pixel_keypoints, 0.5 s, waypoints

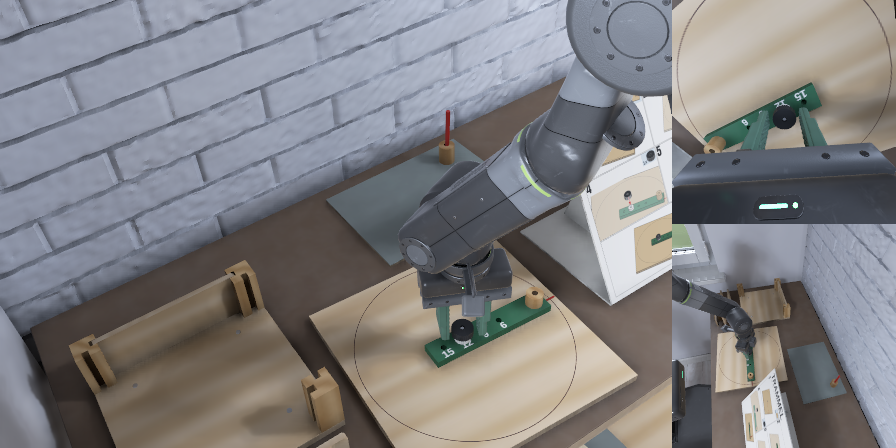R 171 138 958, 11 73 68, -99 13 2, 39. Base. Camera 814, -11 -73 -67

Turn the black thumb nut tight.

R625560500632649501617654498 B500500500
